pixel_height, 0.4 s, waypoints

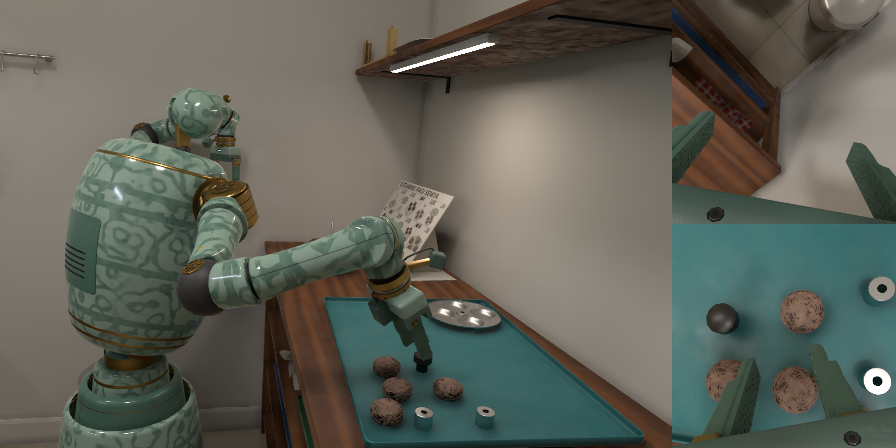R 158 353 780, 43 88 20, 42 1 -91, 42. L -363 209 1661, 0 100 0, -73 0 69, 110. Base. Camera 450, 1 19 98, 100 -6 0

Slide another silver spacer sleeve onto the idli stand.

R424382073501496497500 L224181241 B500500500
